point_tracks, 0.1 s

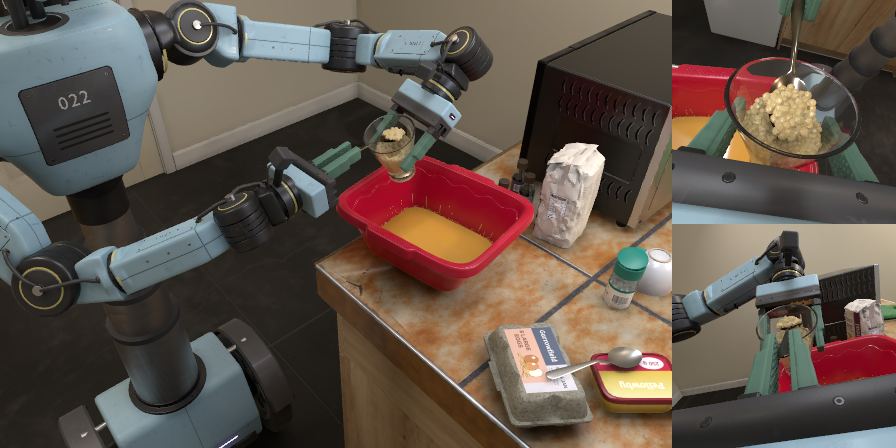R 21 -114 895, 75 -53 40, 65 47 -59, 11. L 96 -124 971, -61 79 12, -58 -54 62, 76. Camera 716, -4 -78 -63
0: (289.6, 190.1, 0.848)
1: (341.3, 148.2, 0.905)
2: (354.4, 155.9, 0.886)
10: (433.2, 95.7, 0.957)
11: (372.9, 139.4, 1.001)
12: (408.0, 164.7, 0.942)

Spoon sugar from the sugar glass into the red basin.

0: (286.2, 188.1, 0.841)
1: (340.8, 146.6, 0.894)
2: (349.1, 151.5, 0.882)
10: (433.2, 95.2, 0.957)
11: (373.6, 139.5, 0.999)
12: (407.2, 163.7, 0.943)
